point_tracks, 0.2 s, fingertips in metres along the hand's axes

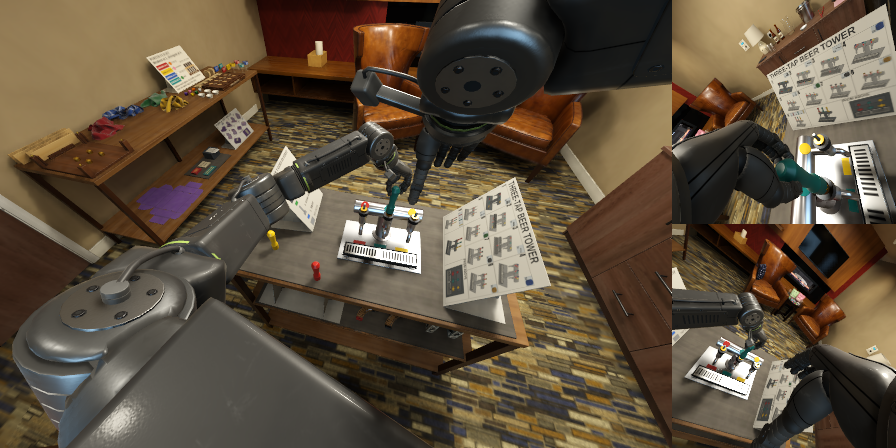R 126 -68 321, 0 64 77, 49 -67 56, 81, tips 13 -10 103, 18 89 104, 3 90 105, -11 90 102, -24 88 86. L 180 -99 675, -2 64 76, -92 28 -26, 21, tips 13 -20 104, 20 -54 105, 5 -54 105, -8 -36 47, -18 -36 43. Base. Camera 773, 0 -64 -77
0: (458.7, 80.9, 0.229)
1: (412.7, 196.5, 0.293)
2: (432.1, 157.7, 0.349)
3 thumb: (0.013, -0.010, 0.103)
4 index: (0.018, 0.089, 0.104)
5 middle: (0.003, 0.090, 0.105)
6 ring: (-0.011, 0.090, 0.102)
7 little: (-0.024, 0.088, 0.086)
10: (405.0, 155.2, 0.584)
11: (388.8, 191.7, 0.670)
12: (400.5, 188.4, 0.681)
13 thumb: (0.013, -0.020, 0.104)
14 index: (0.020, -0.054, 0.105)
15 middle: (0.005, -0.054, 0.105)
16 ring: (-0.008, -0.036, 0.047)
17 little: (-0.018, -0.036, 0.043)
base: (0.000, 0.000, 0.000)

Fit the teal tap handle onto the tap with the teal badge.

0: (458.7, 81.0, 0.229)
1: (412.8, 196.6, 0.293)
2: (432.2, 157.7, 0.349)
10: (404.5, 156.9, 0.587)
11: (390.7, 192.4, 0.676)
12: (398.1, 190.3, 0.682)
13 thumb: (0.014, -0.038, 0.099)
14 index: (0.018, -0.045, 0.102)
15 middle: (0.005, -0.045, 0.101)
16 ring: (-0.008, -0.035, 0.047)
